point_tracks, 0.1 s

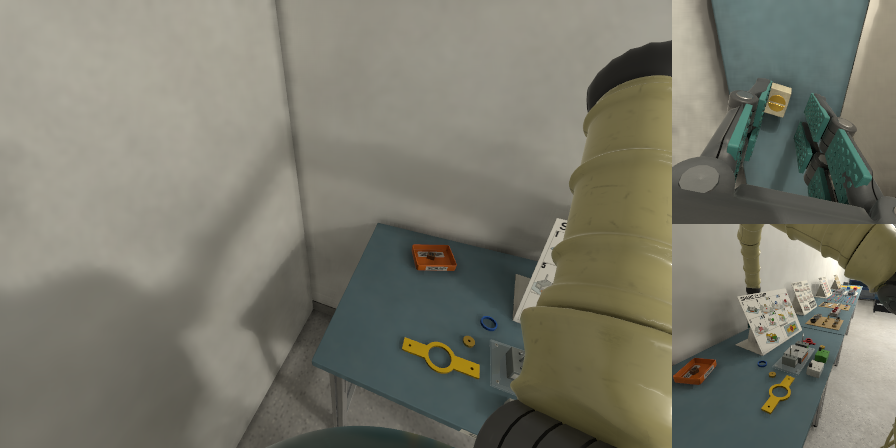R 800 166 815, 6 74 67, -67 52 -53, 34. Base. Camera 700, -2 -77 -64
0: (624.5, 251.2, 0.735)
1: (599.5, 272.2, 0.829)
2: (596.9, 283.5, 0.800)
base: (0.000, 0.000, 0.000)

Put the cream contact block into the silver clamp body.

0: (625.4, 251.0, 0.735)
1: (600.4, 271.9, 0.830)
2: (597.8, 283.4, 0.801)
